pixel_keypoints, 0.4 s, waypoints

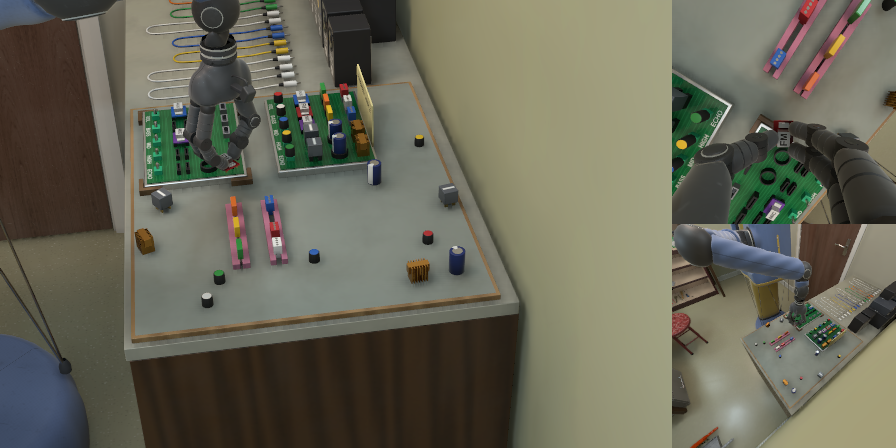R -190 -122 1917, 0 83 56, -78 35 -52, 12, tips 0 -18 176, 15 15 178, -15 16 178. Base. Camera 1112, -3 -81 -59

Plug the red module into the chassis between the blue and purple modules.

R353248554360337550349338556t500508497i500494498m500494498 B500500500
